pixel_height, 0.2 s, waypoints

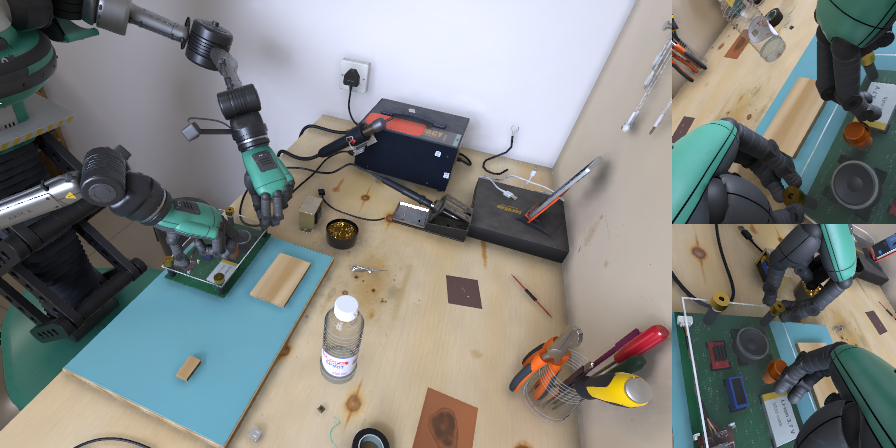R -194 497 493, 1 100 -1, 89 0 45, 50, tips 15 14 124, 24 79 125, 6 80 125, -10 40 66, -21 39 59. L -104 495 597, 0 100 0, -60 0 80, 9, tips 15 -34 124, 24 -59 126, 6 -55 125, -10 -40 60, -21 -40 55. Base. Camera 558, 5 64 77, 100 -7 0

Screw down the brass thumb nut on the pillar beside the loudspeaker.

R203257053499500501501t500500501i500499500m500499500r500500500l500500500 L265218063499588499491t501484495i498510497m500506497r500499497l500499497 B500500500
